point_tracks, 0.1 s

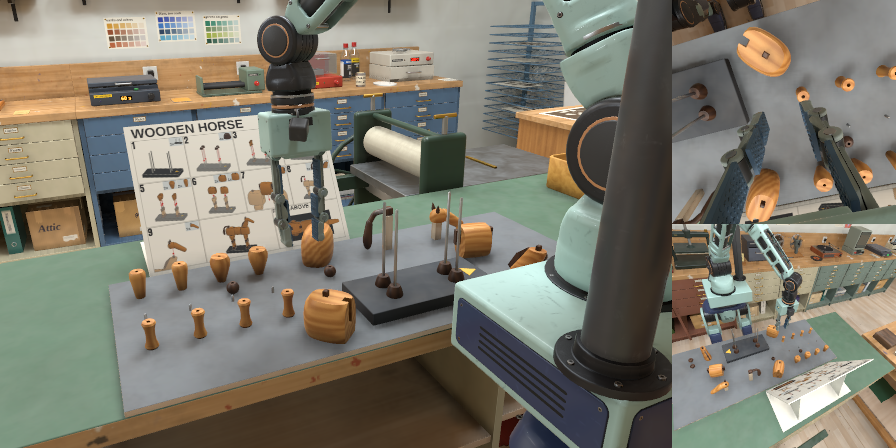R -53 8 865, 5 95 30, -91 17 -37, 39. Base. Camera 479, -2 -93 -37
0: (295.4, 151.9, 0.828)
1: (318.6, 224.8, 0.876)
2: (282.9, 231.2, 0.854)
base: (0.000, 0.000, 0.000)

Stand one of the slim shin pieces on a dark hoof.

0: (283.8, 177.7, 0.828)
1: (306.1, 248.0, 0.881)
2: (270.3, 254.9, 0.859)
